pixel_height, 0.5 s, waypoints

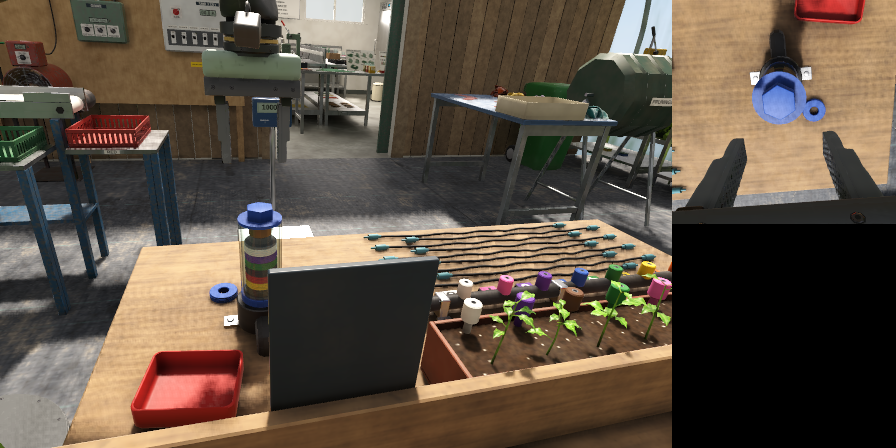R -99 138 506, 0 100 0, -97 0 -24, 59. Camera 397, 2 42 91, 100 -6 0

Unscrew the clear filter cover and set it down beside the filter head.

R256169237500500500493
